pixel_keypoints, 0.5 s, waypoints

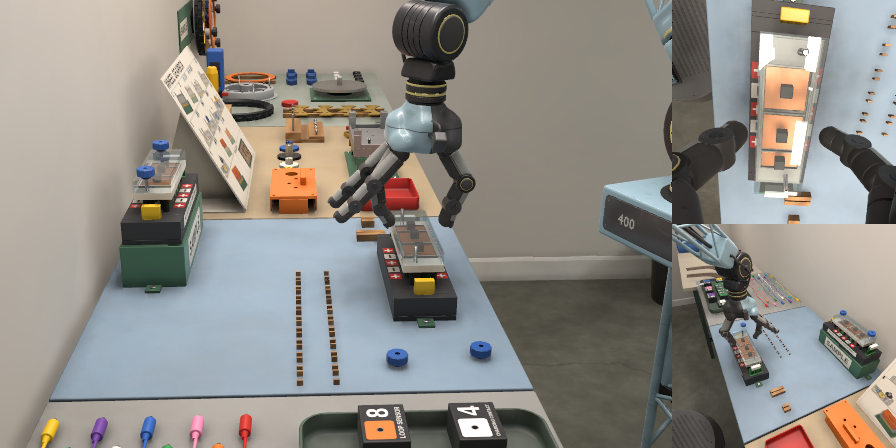R 125 -16 1291, -3 94 34, -99 0 -10, 67, tips 0 -46 176, 30 121 161, 0 44 178, -30 124 158. Camera 558, 0 -94 -35

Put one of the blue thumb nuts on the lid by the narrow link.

R602376448611487465581503434t500510500i500503496m500490500r500501500
